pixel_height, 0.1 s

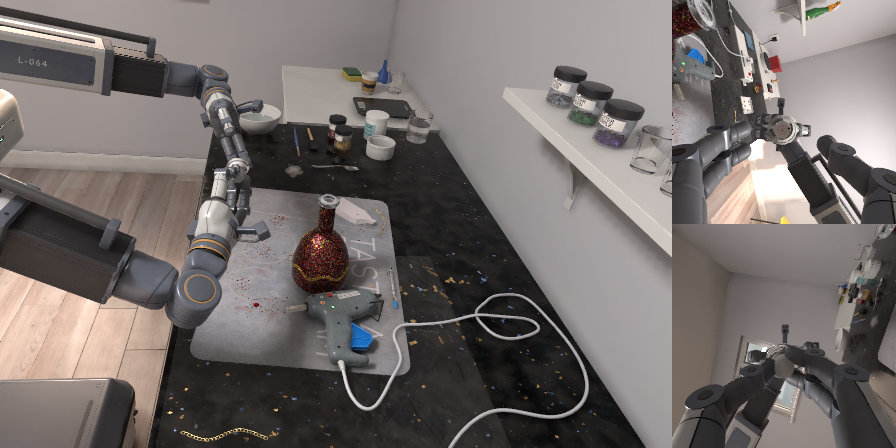R -122 432 740, 9 -25 97, 24 94 22, 6, tips 0 -15 145, 12 9 147, -12 8 147. L -138 414 821, 36 12 -92, -22 -95 -21, 61, tips 0 40 145, 12 -38 147, -12 -39 147. Camera 690, 6 56 82, 99 -11 0

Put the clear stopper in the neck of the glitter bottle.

R236178259500500500494t500513494i500488495m500494498 L234148276500500500498t500498500i500502500m500502500
